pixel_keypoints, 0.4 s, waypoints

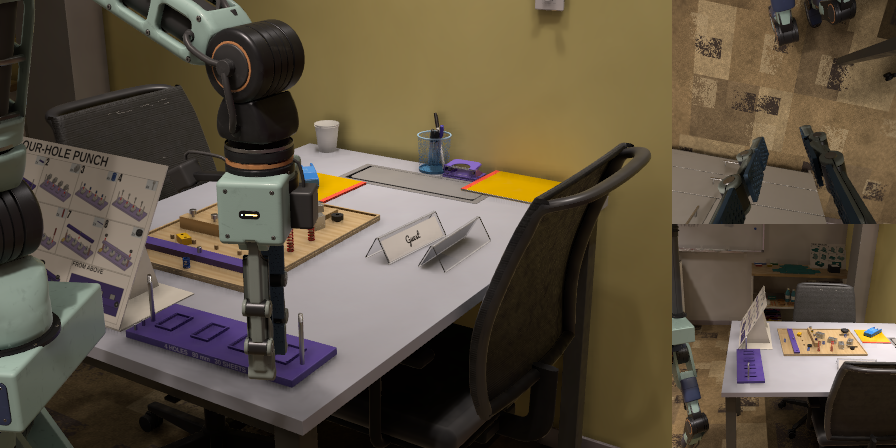R -67 119 974, 2 94 34, 15 -34 93, 42. Base. Camera 762, -2 -94 -34

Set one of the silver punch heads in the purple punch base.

R425507500424700500438658500 B515486526
